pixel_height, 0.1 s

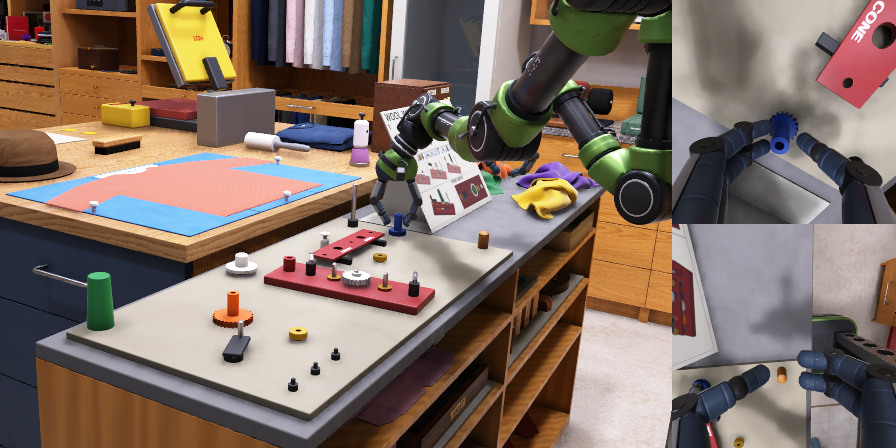R 385 326 1629, 5 100 -3, 88 -5 -47, 25, tips 0 -22 129, 12 21 131, -12 21 131. L 153 431 1624, 7 100 0, -100 7 6, 26, tips 0 22 146, 12 -21 147, -12 -21 147. Base. Camera 480, 1 27 96, 100 -5 0

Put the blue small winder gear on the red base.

R505175153500500500501t500500500i500500500m500499500 L396219044500500500499t500500500i500499500m500500499 B500500500
